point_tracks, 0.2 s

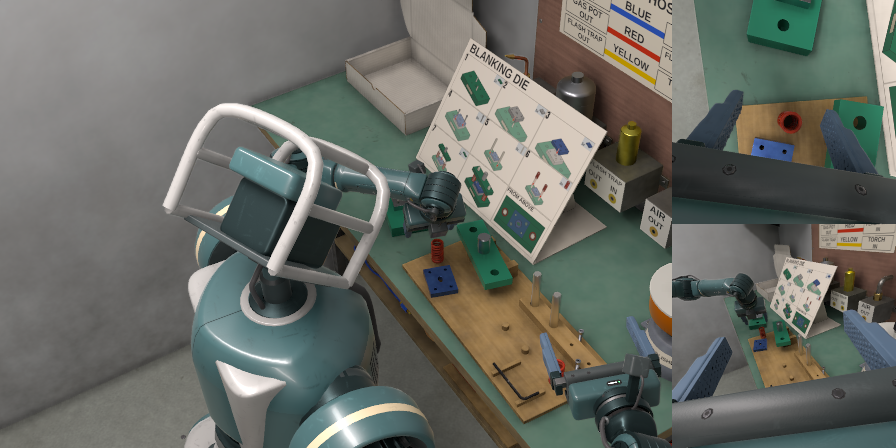R 351 155 1179, -7 -62 78, 98 -20 -7, 110. L 188 7 1713, 0 31 95, 98 -18 5, 77. Base. Camera 1275, -9 -73 -67
0: (616.6, 402.1, 1.085)
1: (541.5, 343.4, 1.183)
2: (635.0, 325.6, 1.174)
10: (434.5, 207.4, 1.598)
11: (451.4, 222.3, 1.715)
12: (404.6, 230.8, 1.710)
base: (0.000, 0.000, 0.000)

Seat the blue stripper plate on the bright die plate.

0: (616.5, 402.2, 1.085)
1: (541.5, 343.5, 1.183)
2: (634.9, 325.6, 1.174)
10: (441.9, 223.0, 1.572)
11: (459.0, 237.5, 1.689)
12: (411.4, 246.2, 1.684)
